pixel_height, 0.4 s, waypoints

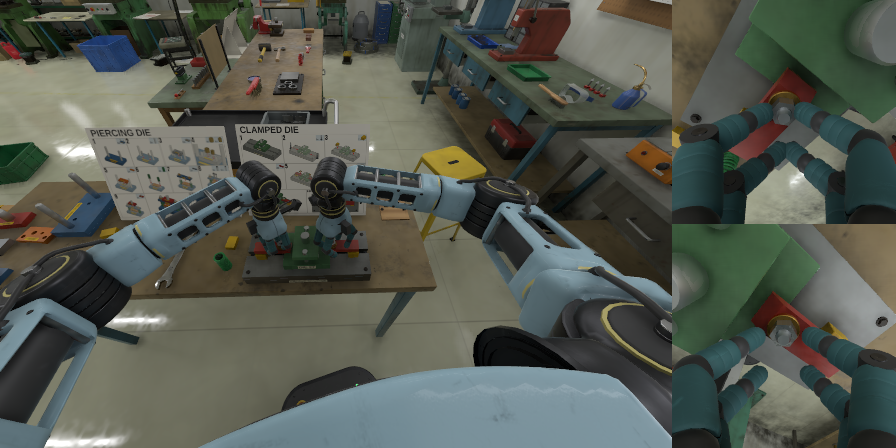R 1 518 331, 6 100 -7, 75 0 66, 28, tips 19 -22 131, 19 22 130, -19 22 131, -19 -22 131. L -168 521 329, -6 100 -5, 63 0 -78, 14, tips 20 15 130, 19 -15 131, -19 -3 131, -19 7 130. Base. Camera 624, 0 79 61, 100 0 0

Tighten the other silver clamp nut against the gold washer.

R354227161500500500522t500489500i500511500m500511500r500489500 L273245103500501500518t499511501i500489500m500481500r500515500 B500500500
